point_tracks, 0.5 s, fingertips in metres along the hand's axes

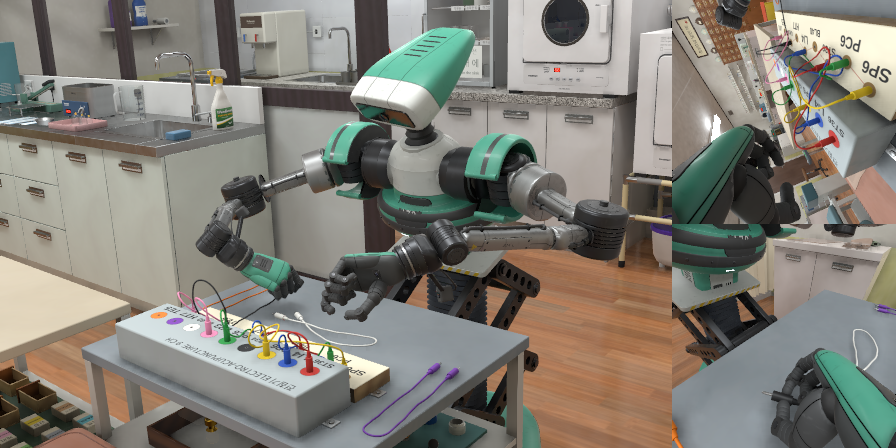R -113 154 1786, 25 66 71, 93 6 -37, 1, tips 18 35 105, 19 57 107, 6 45 62, -10 42 56, -22 42 51. L -1 150 1271, -57 63 -53, 75 14 -64, 12, tips 17 -28 106, 17 -66 108, 6 -43 74, -10 -40 66, -22 -40 59. Base. Camera 676, -5 -96 -28
0: (269.4, 257.8, 1.701)
1: (281.4, 290.4, 1.790)
2: (289.6, 291.3, 1.782)
3 thumb: (0.018, 0.035, 0.105)
4 index: (0.019, 0.057, 0.107)
5 middle: (0.006, 0.045, 0.062)
6 ring: (-0.010, 0.042, 0.056)
7 little: (-0.022, 0.042, 0.051)
10: (374.8, 266.6, 1.334)
11: (342.0, 317.8, 1.261)
12: (327.3, 313.5, 1.281)
13 thumb: (0.017, -0.028, 0.106)
14 index: (0.017, -0.066, 0.108)
15 middle: (0.006, -0.043, 0.074)
16 ring: (-0.010, -0.040, 0.066)
17 little: (-0.022, -0.040, 0.059)
base: (0.000, 0.000, 0.000)

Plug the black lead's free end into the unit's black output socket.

0: (269.4, 225.3, 1.667)
1: (276.5, 272.5, 1.727)
2: (284.4, 273.3, 1.718)
3 thumb: (0.018, 0.041, 0.103)
4 index: (0.020, 0.051, 0.104)
5 middle: (0.006, 0.044, 0.063)
6 ring: (-0.011, 0.043, 0.056)
7 little: (-0.021, 0.041, 0.051)
10: (374.8, 266.7, 1.334)
11: (342.0, 317.9, 1.261)
12: (327.2, 313.6, 1.281)
14 index: (0.017, -0.065, 0.108)
15 middle: (0.006, -0.044, 0.074)
16 ring: (-0.010, -0.041, 0.065)
17 little: (-0.021, -0.040, 0.058)
